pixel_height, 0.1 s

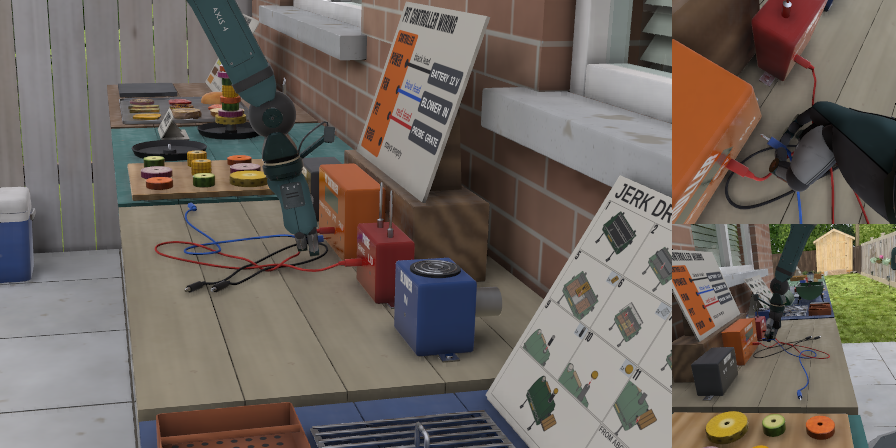R -40 483 1630, 13 78 61, 16 59 -79, 0, tips 19 35 106, 20 55 109, 7 45 62. Base. Camera 514, 0 26 96, 100 -1 0

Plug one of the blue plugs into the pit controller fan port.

R310243031499495500499t501508495i500492496m500500500
